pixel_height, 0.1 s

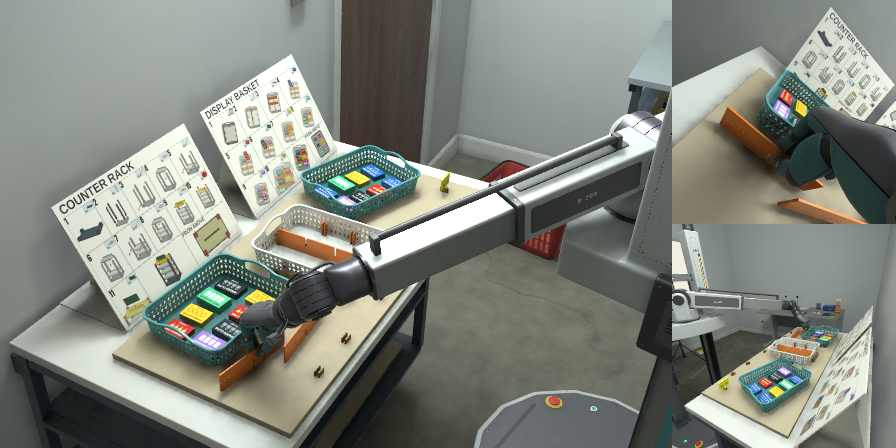R -143 1087 1160, -7 100 5, -80 -8 60, 0, tips 15 40 122, 23 54 121, 6 53 123, -8 29 69, -16 30 60. Base. Camera 1139, 1 56 83, 100 -1 0

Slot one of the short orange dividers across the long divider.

R256343068500500500501t501513494i499494498m499493496r500499496l500500499 B500500500
